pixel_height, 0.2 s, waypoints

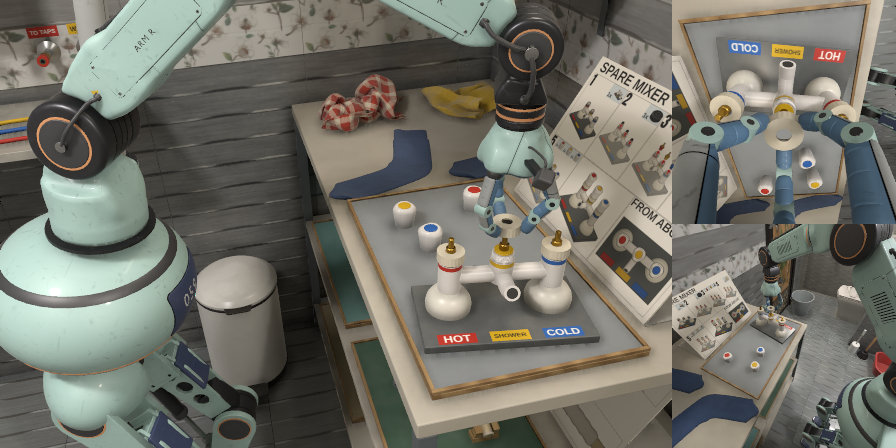R 213 470 710, 0 100 1, -92 0 39, 35, tips 0 -25 146, 22 12 146, -22 13 146. Base. Camera 645, -3 54 84, 100 6 0

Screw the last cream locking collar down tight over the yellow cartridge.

R506220175500500500485t500508497i489495496m512494495
